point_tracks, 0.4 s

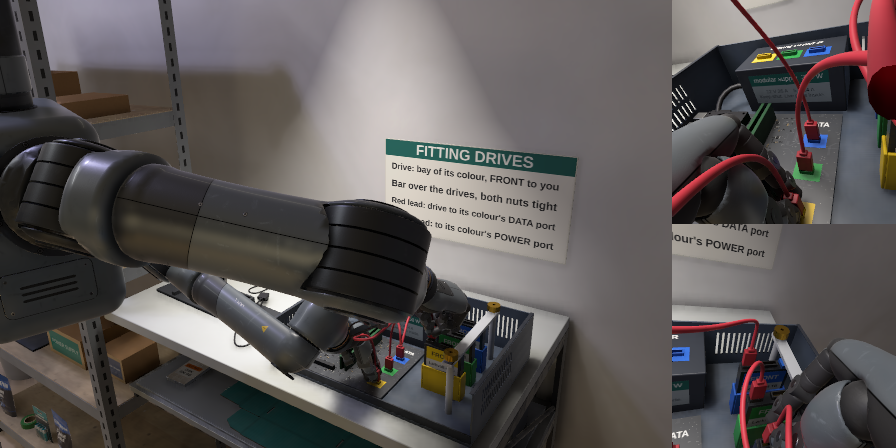R 171 179 963, -5 77 63, 95 -16 26, 0, tips 14 40 122, 24 55 126, 6 46 121, -13 42 57. L 68 272 1010, 39 86 32, -1 35 -94, 0, tips 16 -40 122, 24 -56 126, 6 -42 120, -14 -42 56. Base. Camera 636, -3 -94 -34
0: (444.3, 276.6, 0.887)
1: (427.2, 326.4, 0.961)
2: (437.6, 324.1, 0.966)
3: (0.014, 0.040, 0.122)
4: (0.024, 0.055, 0.126)
5: (0.006, 0.046, 0.121)
6: (-0.013, 0.042, 0.057)
10: (346.6, 318.4, 0.972)
11: (372.0, 374.4, 1.001)
12: (371.4, 367.8, 1.020)
13: (0.016, -0.040, 0.122)
14: (0.024, -0.056, 0.126)
15: (0.006, -0.042, 0.120)
16: (-0.014, -0.042, 0.056)
base: (0.000, 0.000, 0.000)

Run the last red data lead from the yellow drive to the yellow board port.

0: (446.5, 277.6, 0.888)
1: (428.9, 327.5, 0.961)
2: (439.2, 325.3, 0.966)
3: (0.023, 0.080, 0.098)
4: (0.022, 0.025, 0.111)
5: (0.006, 0.034, 0.113)
10: (346.8, 318.6, 0.973)
11: (372.1, 374.5, 1.002)
12: (371.5, 368.0, 1.021)
13: (0.023, -0.079, 0.099)
14: (0.021, -0.025, 0.111)
15: (0.006, -0.031, 0.112)
16: (-0.013, -0.042, 0.057)
